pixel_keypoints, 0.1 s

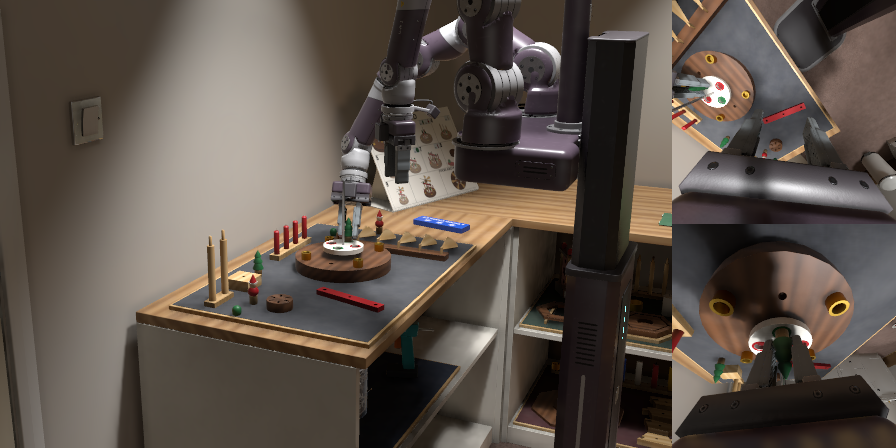R 30 20 2193, -10 98 -20, 98 6 -18, 25. L 132 -108 1932, 0 96 29, 28 27 -92, 57. Base. Camera 728, 0 -96 -28

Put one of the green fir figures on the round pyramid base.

R516443501507512500515513502 L560343500 B500500500
